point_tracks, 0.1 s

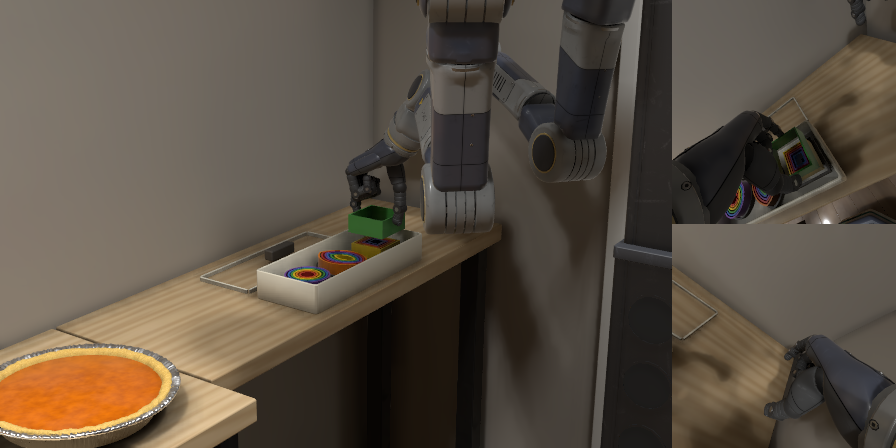R 141 -116 1977, 1 95 31, -81 -18 56, 52, tips 15 1 125, 15 92 125, 7 44 74, -10 40 66, -21 39 60. L 67 -18 1773, 1 95 30, 81 17 -56, 42, tips 15 -8 124, 15 -85 125, 7 -45 63, -10 -42 56, -22 -42 51. Base. Camera 611, -1 -95 -31
0: (412.9, 94.8, 1.940)
1: (428.8, 162.5, 1.957)
2: (395.5, 156.9, 1.997)
3: (0.015, 0.001, 0.125)
4: (0.015, 0.092, 0.125)
5: (0.007, 0.044, 0.074)
6: (-0.010, 0.040, 0.066)
7: (-0.021, 0.039, 0.060)
10: (375.8, 140.8, 1.737)
11: (391.5, 215.5, 1.756)
12: (360.0, 209.2, 1.791)
13: (0.015, -0.008, 0.124)
14: (0.015, -0.085, 0.125)
15: (0.007, -0.045, 0.063)
16: (-0.010, -0.042, 0.056)
17: (-0.022, -0.042, 0.051)
base: (0.000, 0.000, 0.000)

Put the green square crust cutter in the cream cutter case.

3: (0.015, 0.002, 0.125)
10: (375.5, 144.0, 1.739)
11: (387.0, 217.8, 1.762)
12: (363.2, 213.1, 1.788)
13: (0.016, -0.020, 0.123)
14: (0.016, -0.073, 0.124)
16: (-0.011, -0.042, 0.057)
